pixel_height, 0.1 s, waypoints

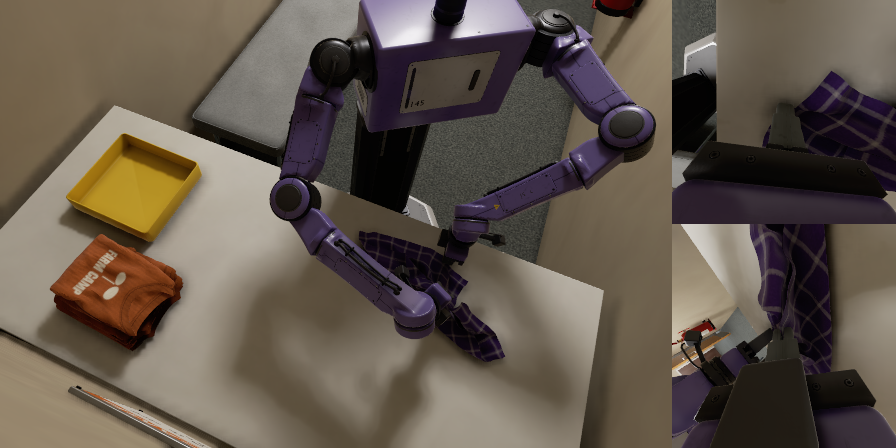R 269 1015 371, 47 76 44, -60 64 -48, 3. L 319 1079 503, -1 100 0, -30 -1 -95, 0. Base. Camera 1093, 2 87 49, 100 -2 0

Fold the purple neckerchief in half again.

R438298079499501500503 L447259010500500499507 B500500500
